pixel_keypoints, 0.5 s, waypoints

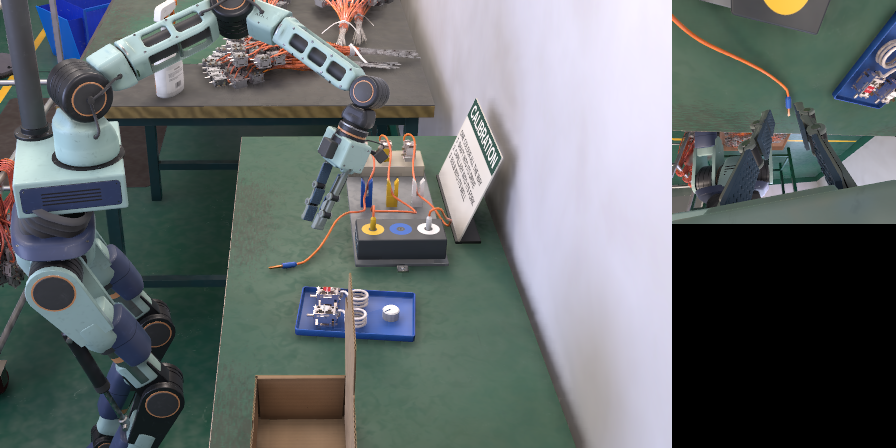R -43 -18 1958, -40 88 25, 50 43 -75, 32. Base. Camera 1887, 2 -86 -51

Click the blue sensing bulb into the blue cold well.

R497446496466508499474526497 B500500500
